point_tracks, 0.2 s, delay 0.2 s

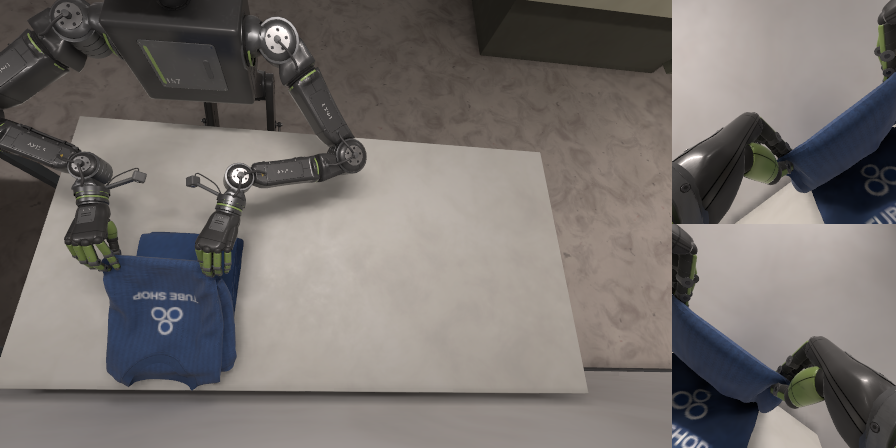R -509 91 715, 8 89 46, 20 43 -88, 4, tips 18 32 125, 23 51 126, 3 51 126, -13 48 122, -28 49 110. L -298 105 730, -22 87 44, 9 -43 90, 3, tips 11 -33 125, 20 -49 125, 3 -52 127, -13 -47 122, -28 -49 109. Base. Camera 1740, 10 -31 -95
0: (89.2, 215.7, 0.660)
1: (114.2, 260.0, 0.725)
2: (109.7, 265.8, 0.704)
3: (0.018, 0.032, 0.125)
4: (0.023, 0.051, 0.126)
5: (0.003, 0.051, 0.126)
6: (-0.013, 0.048, 0.122)
7: (-0.028, 0.049, 0.110)
10: (209.8, 223.0, 0.678)
11: (209.6, 265.2, 0.740)
12: (205.1, 270.7, 0.719)
13: (0.011, -0.033, 0.125)
14: (0.020, -0.049, 0.125)
15: (0.003, -0.052, 0.127)
16: (-0.013, -0.047, 0.122)
17: (-0.028, -0.049, 0.109)
base: (0.000, 0.000, 0.000)

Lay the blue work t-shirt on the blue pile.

0: (96.7, 211.0, 0.682)
1: (120.0, 254.6, 0.746)
2: (116.6, 259.2, 0.729)
3: (0.017, 0.060, 0.114)
4: (0.019, 0.034, 0.119)
5: (0.005, 0.043, 0.122)
6: (-0.013, 0.047, 0.121)
10: (212.8, 218.6, 0.699)
11: (212.5, 259.9, 0.762)
12: (208.7, 264.5, 0.744)
13: (0.017, -0.059, 0.115)
14: (0.019, -0.035, 0.119)
15: (0.005, -0.041, 0.121)
16: (-0.012, -0.048, 0.122)
